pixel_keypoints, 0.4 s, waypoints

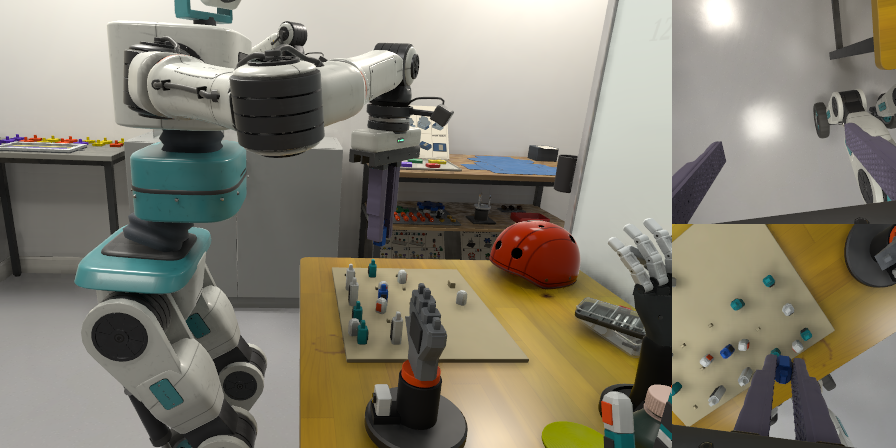R 72 12 785, -5 95 30, -64 21 -74, 17. L -126 -250 1334, -5 96 29, 5 29 -95, 128. Base. Camera 432, 5 -96 -29

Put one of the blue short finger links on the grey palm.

R581388274579523273566525294 L455298500453369500455360500 B500500500
